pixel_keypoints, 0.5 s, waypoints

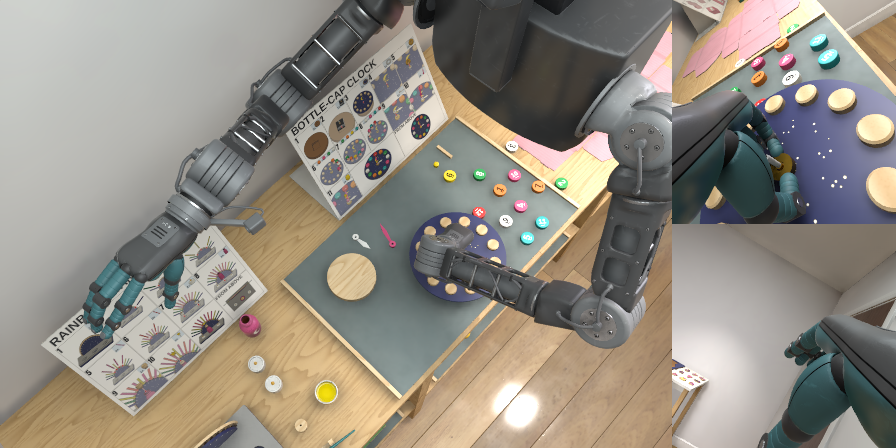R -267 122 836, -35 86 38, -49 18 -85, 96, tips 15 -12 123, 21 106 124, 4 106 125, -13 107 122. L 291 75 1481, 8 42 90, -57 76 -31, 11, tips 20 -28 107, 18 -64 108, 6 -45 62, -10 -43 56. Base. Camera 1439, -8 -41 -91

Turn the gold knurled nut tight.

R325521501t500500500i500500500r500500500 L623515503616548504621540501t500477487i505521487m500500500r500500500 B500500500
